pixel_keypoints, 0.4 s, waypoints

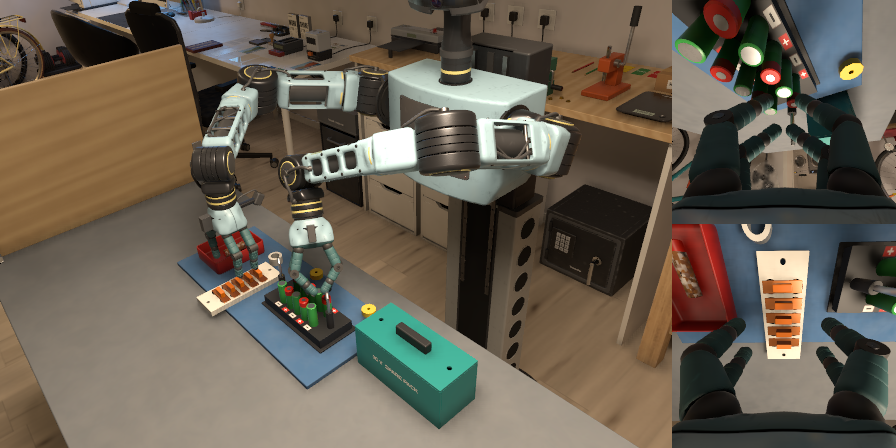R -213 72 1150, 8 84 53, 64 37 -68, 78, tips 19 -47 131, 19 47 131, -19 47 131, -19 -47 131. L -33 120 1035, 14 99 7, 99 -14 9, 21, tips 19 19 131, 19 -19 131, -19 -10 128, -19 10 128. Base. Camera 753, -8 -84 -53

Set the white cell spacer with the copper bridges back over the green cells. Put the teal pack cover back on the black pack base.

R388476500386533502412564498t500500499i500500500m500500500r500501499 L478452439499549440474553452t500501500i500499500m500492502r500509503 B500501500
